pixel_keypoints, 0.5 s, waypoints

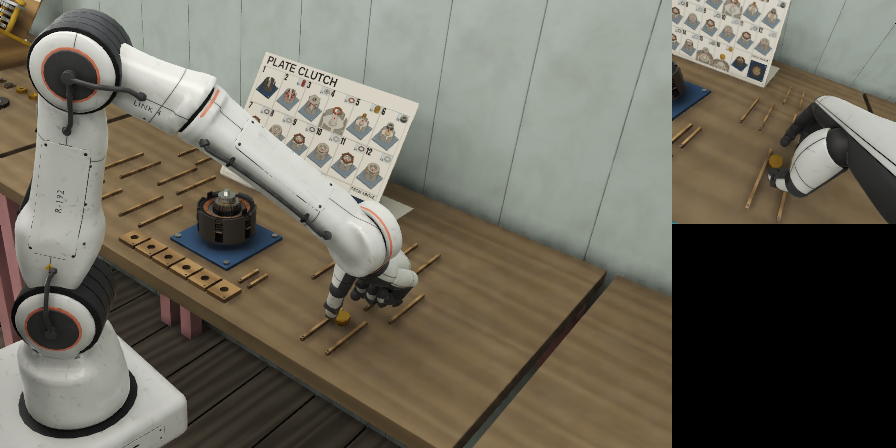R 17 130 1250, -34 67 66, 62 -36 69, 27, tips 21 33 177, 22 100 178, 9 62 105, -14 57 94, -30 55 84. Base. Camera 802, 7 -86 -51

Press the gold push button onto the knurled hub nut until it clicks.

R534546501499623500517603503t500500500i500499500m500500500r500500500l500500500 B500500500
